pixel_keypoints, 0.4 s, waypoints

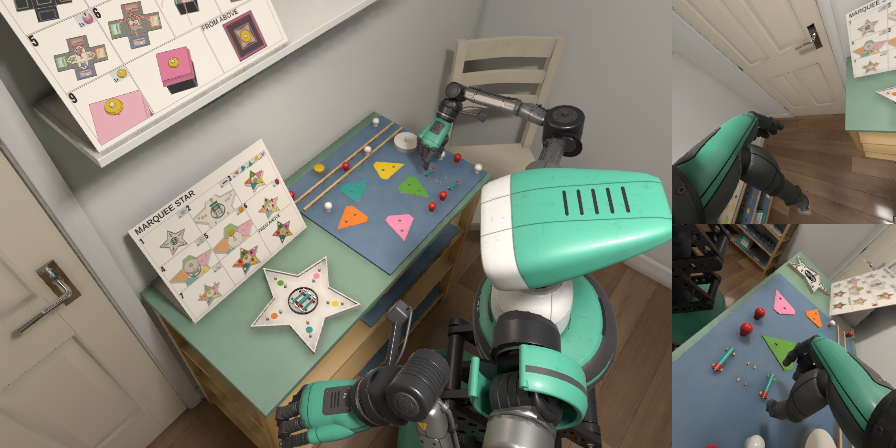R 304 -198 1556, 0 63 78, -65 59 -47, 37, tips 15 11 124, 15 82 125, 6 44 74, -10 40 66, -21 39 60. L -10 280 712, 1 62 78, 100 5 -5, 96, tips 15 12 123, 21 -106 124, 4 -106 125, -13 -107 122, -28 -104 102. Base. Camera 1158, 0 -62 -78

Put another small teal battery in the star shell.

R598377522598411522587427520t500500500i500500500m500500500r500500500l500500500 L490743500 B500500500
